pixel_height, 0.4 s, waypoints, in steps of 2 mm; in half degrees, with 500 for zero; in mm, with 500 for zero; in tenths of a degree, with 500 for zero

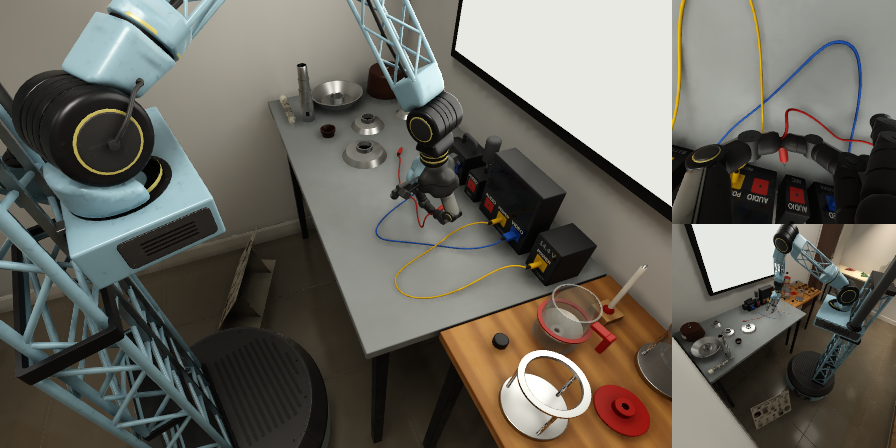R 201 687 683, 12 99 5, -55 3 83, 0, tips 0 -15 158, 30 114 165, 0 8 160, -30 114 165. Base. Camera 1562, -4 72 69, 100 6 0

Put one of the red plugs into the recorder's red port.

R458214423499532498499t500503498i500501500m500495498r500500500 B500500500
